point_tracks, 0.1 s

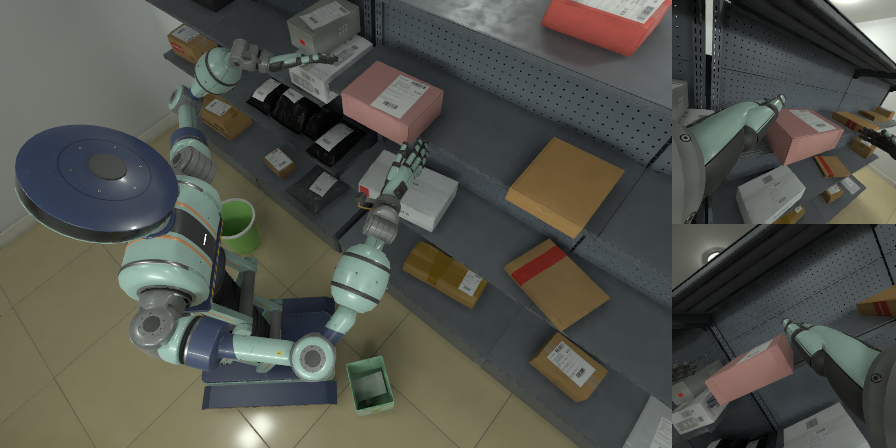R 133 -166 1035, -25 -59 77, 84 -53 -13, 30, tips 56 104 75, 27 143 97, 4 154 102, -18 145 97. L -69 -400 1137, 63 76 18, -77 64 -4, 29, tips 55 -104 74, 27 -143 97, 4 -154 102, -17 -145 97. Camera 2091, -10 -51 -85
0: (402.9, 183.3, 0.942)
1: (377.4, 165.4, 1.038)
2: (393.4, 155.0, 1.032)
3: (0.056, 0.104, 0.075)
4: (0.027, 0.143, 0.097)
5: (0.004, 0.154, 0.102)
6: (-0.018, 0.145, 0.097)
10: (284.4, 50.5, 1.116)
11: (304.6, 90.5, 1.136)
12: (317.7, 79.8, 1.139)
13: (0.055, -0.104, 0.074)
14: (0.027, -0.143, 0.097)
15: (0.004, -0.154, 0.102)
16: (-0.017, -0.145, 0.097)

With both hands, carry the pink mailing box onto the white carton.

0: (407.2, 182.4, 0.952)
1: (377.7, 163.8, 1.041)
2: (393.8, 154.3, 1.040)
3: (0.057, 0.103, 0.075)
4: (0.026, 0.143, 0.097)
5: (0.004, 0.153, 0.102)
10: (284.1, 56.5, 1.136)
11: (306.5, 92.6, 1.139)
12: (318.7, 82.0, 1.147)
15: (0.004, -0.153, 0.101)
